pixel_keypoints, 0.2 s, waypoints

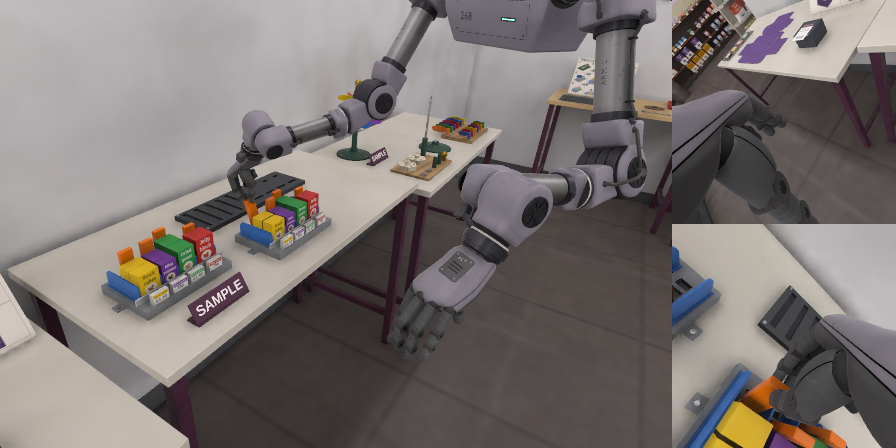R -248 -70 1219, 21 88 42, -84 -6 55, 6, tips 15 36 124, 21 57 125, 5 56 125, -12 43 56, -28 40 51. L 140 156 650, -4 88 47, 88 -19 44, 96, tips 15 12 123, 26 -105 124, 5 -106 125, -16 -106 122, -40 -102 103. Base. Camera 660, 4 -88 -47

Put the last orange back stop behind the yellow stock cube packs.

R400405499415464500412464497t504532484i499483492m500484491r500500500l500499501 L603554500 B500500500
